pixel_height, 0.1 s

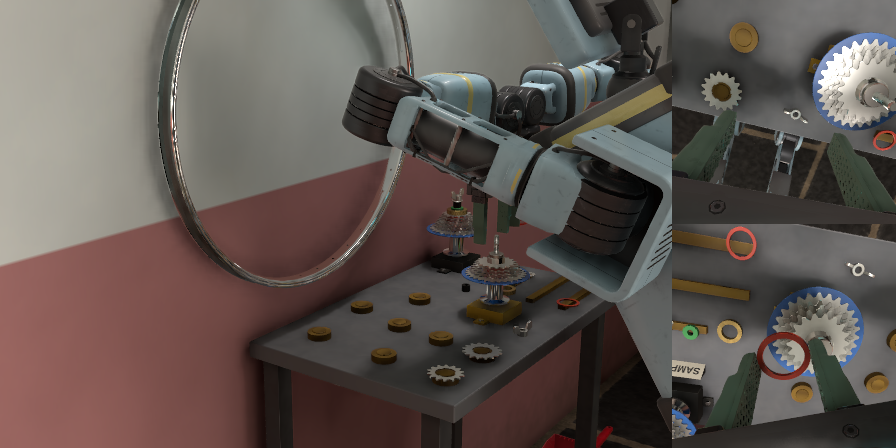R 330 433 1635, 0 100 1, -27 0 -96, 42. L 265 427 1512, -1 100 0, 59 0 81, 78. Base. Camera 620, 0 26 97, 100 1 0

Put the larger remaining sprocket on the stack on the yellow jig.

R498224177500500500487 L488241190500515499500
